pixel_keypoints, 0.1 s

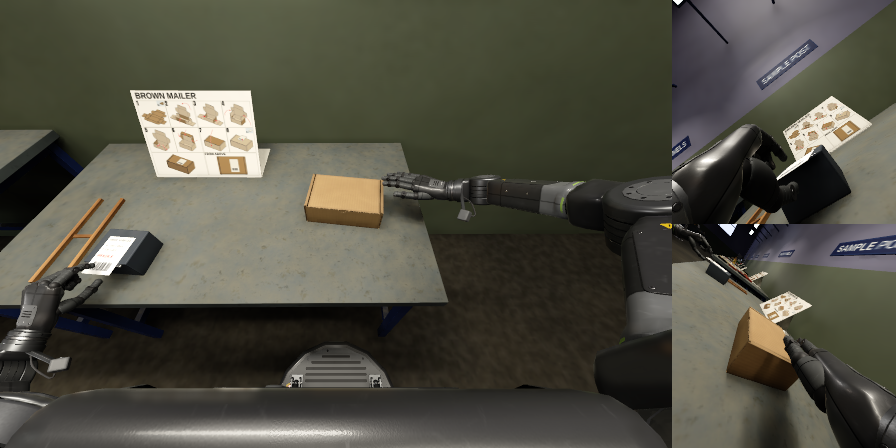R 226 -69 736, -39 37 84, -80 -59 -11, 29, tips 56 104 74, 27 143 97, 4 153 102, -18 145 98, -40 122 87. L -620 130 569, 7 -40 91, -4 91 40, 20, tips 15 -22 124, 15 -71 125, 6 -44 74, -10 -40 66, -21 -39 60. Base. Head 0 52. Camera 616, 0 -59 -80

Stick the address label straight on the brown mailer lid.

R594439500574475501560459499t500500500i500500500m501499501r500500500l500502497 L198622507261581506256562506t500500500i500500500m500500500r500500500l500500501 B500500500 E499500
